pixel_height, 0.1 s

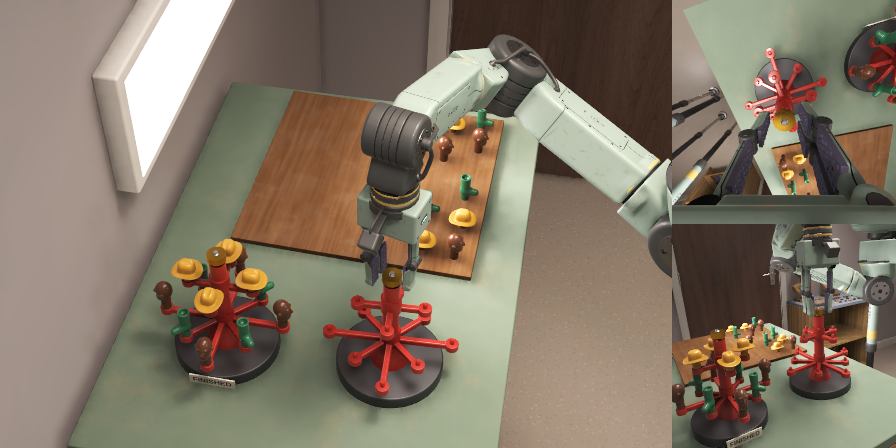R 59 1113 1007, 0 100 0, -89 0 46, 36. Base. Camera 1320, -1 71 70, 100 2 0

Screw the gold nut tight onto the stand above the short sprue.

R391271207500478500500 B500500500
